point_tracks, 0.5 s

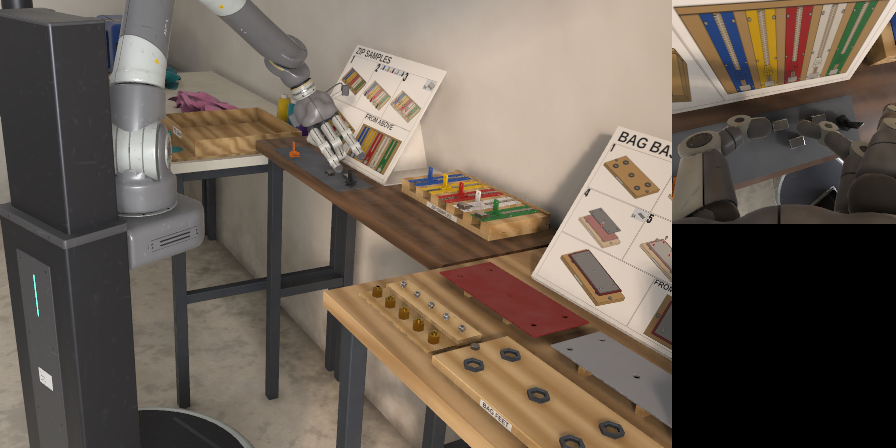R 9 -165 1835, 46 83 32, 22 25 -94, 31, tips 0 -28 158, 30 125 157, 0 26 160, -30 125 157. Camera 1406, 5 -93 -37
0: (315.9, 113.6, 1.796)
1: (336.3, 154.5, 1.859)
2: (340.9, 157.8, 1.811)
3: (0.000, -0.028, 0.158)
4: (0.030, 0.125, 0.157)
5: (0.000, 0.026, 0.160)
6: (-0.030, 0.125, 0.157)

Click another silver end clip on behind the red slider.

0: (315.3, 117.1, 1.799)
1: (335.6, 157.7, 1.862)
2: (340.3, 161.1, 1.814)
4: (0.030, 0.124, 0.157)
